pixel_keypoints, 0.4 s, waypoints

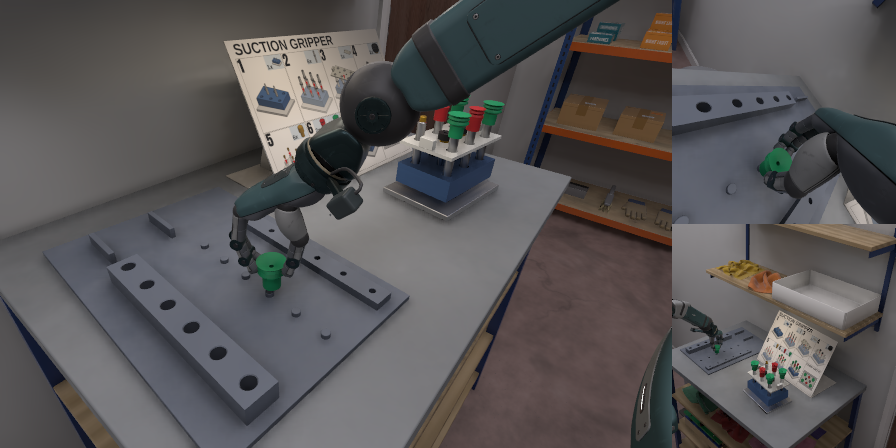R -82 49 484, -5 84 54, -96 -19 20, 27, tips 16 24 124, 24 66 125, 7 67 125. Base. Camera 365, 5 -84 -54

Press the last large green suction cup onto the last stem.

R510304648514437626495428631t502524492i498488497m499487495 B500500500
